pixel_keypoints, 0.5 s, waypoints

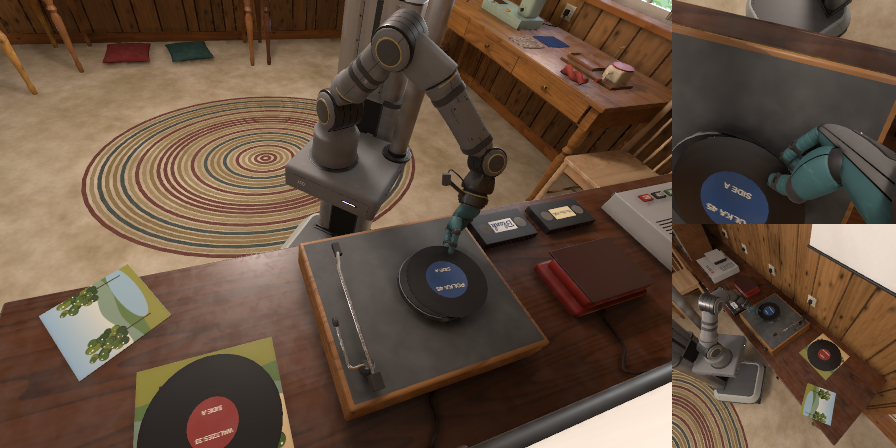R 264 64 769, -29 89 -34, 0 36 93, 0, tips 13 35 103, 18 46 105, 4 46 105. Camera 718, 10 -65 -75

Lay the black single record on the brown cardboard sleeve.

R624461487624513442619523447t501511497i499492498m500494498
